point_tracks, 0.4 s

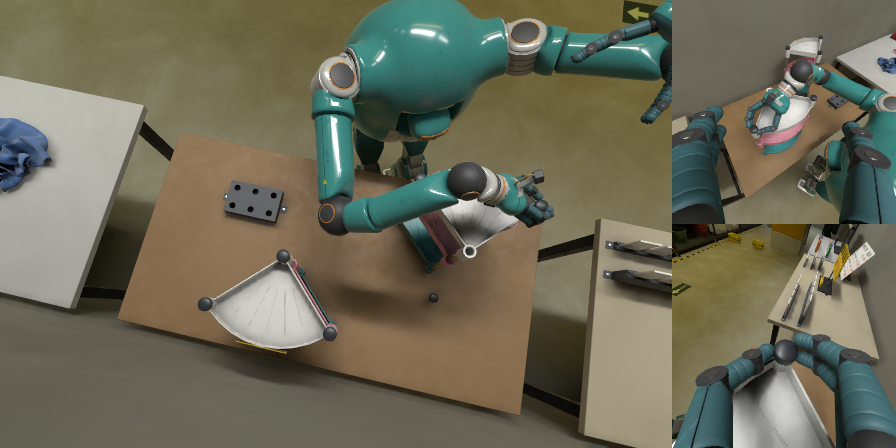R 446 -44 837, 86 16 49, 9 89 -45, 22, tips 0 -19 144, 12 19 145, -12 21 146. L 463 -231 632, -60 66 45, -67 -72 17, 126, tips 0 75 145, 12 -74 147, -12 -74 147. Base. Camera 1208, -1 -22 -98
0: (504.0, 192.0, 0.777)
1: (535.9, 194.7, 0.846)
2: (542.2, 211.2, 0.827)
3: (0.000, -0.019, 0.144)
4: (0.012, 0.019, 0.145)
5: (-0.012, 0.021, 0.146)
10: (689.4, 17.7, 0.578)
11: (581.1, 54.6, 0.644)
12: (651.3, 113.2, 0.620)
13: (0.000, 0.075, 0.145)
14: (0.012, -0.074, 0.147)
15: (-0.012, -0.074, 0.147)
base: (0.000, 0.000, 0.000)

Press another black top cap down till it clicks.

0: (505.1, 191.1, 0.772)
1: (538.4, 197.1, 0.837)
2: (542.2, 207.1, 0.826)
3: (0.000, -0.015, 0.143)
4: (0.012, 0.016, 0.144)
5: (-0.012, 0.014, 0.145)
10: (689.5, 17.8, 0.578)
11: (581.1, 54.6, 0.644)
12: (651.3, 113.2, 0.620)
